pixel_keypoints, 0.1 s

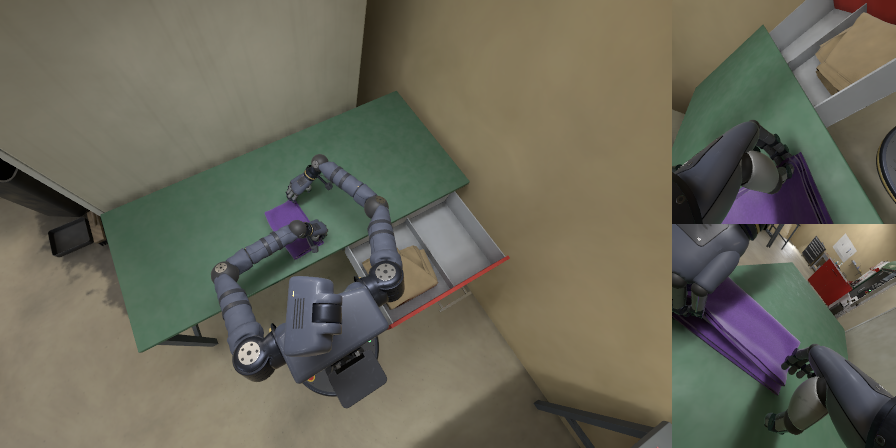R -165 -133 1443, -10 30 95, -82 51 -25, 68, tips 15 5 124, 21 88 125, 4 88 125, -12 89 121, -27 91 109. L -79 67 1407, -10 44 89, -81 49 -33, 2, tips 16 -40 123, 21 -57 126, 4 -57 125, -13 -51 122, -28 -53 109. Base. Camera 2183, 1 -38 -92

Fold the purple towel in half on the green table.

R464441500473449501455464499t500500500i500500500m500500500r500500500l500500500 L483504500481521501483520499t502486495i500511496m501505497r500499500l500499500 B500500500
